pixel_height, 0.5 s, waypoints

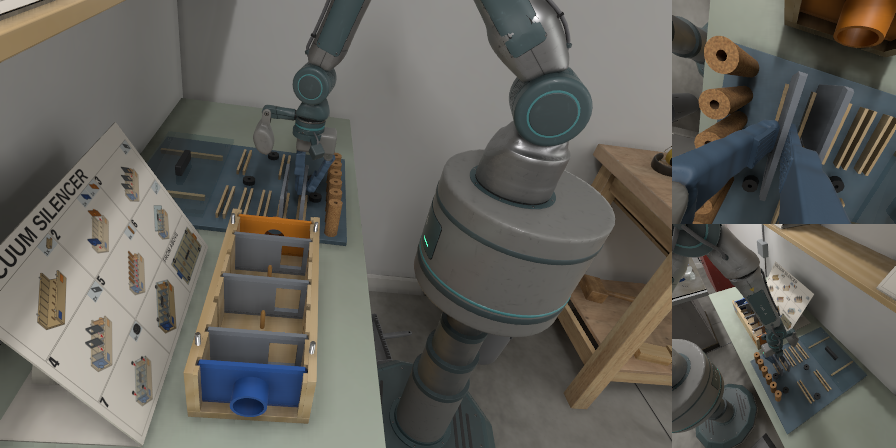R -1 538 876, 0 100 0, -100 0 0, 8. Base. Camera 621, 8 58 81, 99 -14 0

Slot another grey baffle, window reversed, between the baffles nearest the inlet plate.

R305152179499498500492 B500500500
